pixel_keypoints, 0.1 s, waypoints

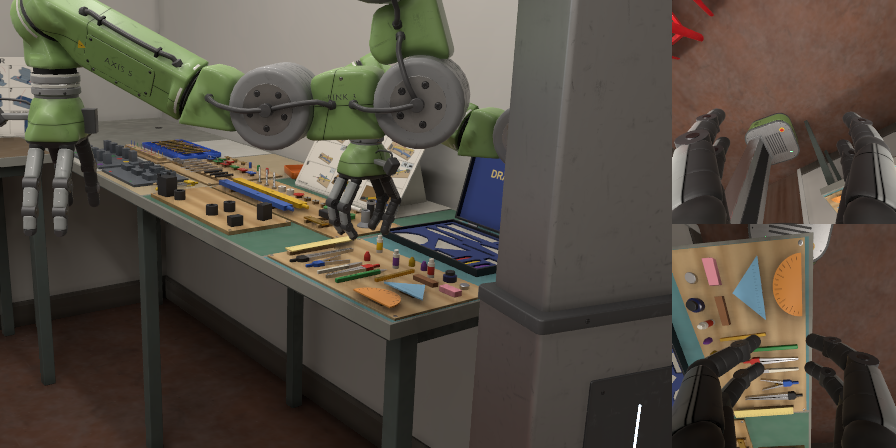R 47 5 1437, -3 96 26, -84 12 -53, 50, tips 18 -33 147, 18 32 147, -18 32 147, -18 -32 147. L -355 -17 1077, -2 96 26, -1 -26 96, 126, tips 18 74 147, 18 -74 147, -18 -74 147, -18 74 147. Base. Camera 495, 3 -96 -26

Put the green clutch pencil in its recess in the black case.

R527402500543499500507507499t500500500i500501500m500501500r500499500 L221343499244460500210502500 B498426562
